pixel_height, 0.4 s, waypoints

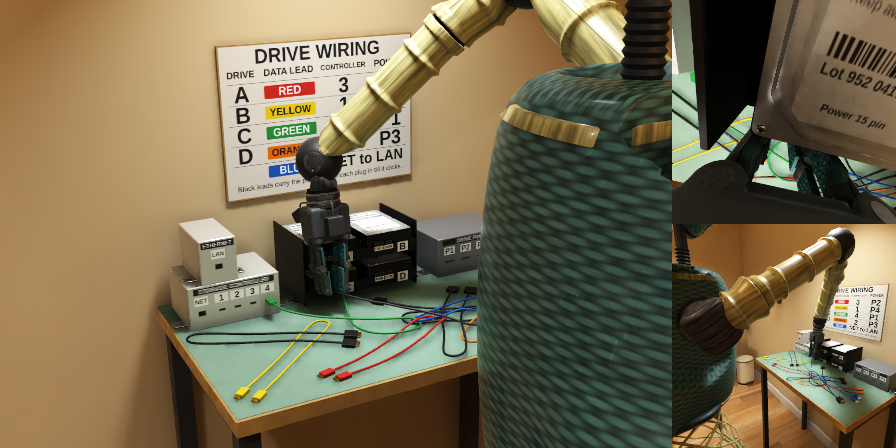R -26 560 1409, 7 99 -15, 90 0 44, 23. Base. Camera 619, -1 30 95, 100 3 0

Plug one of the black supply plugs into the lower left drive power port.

R329280059500500500491 B500500500
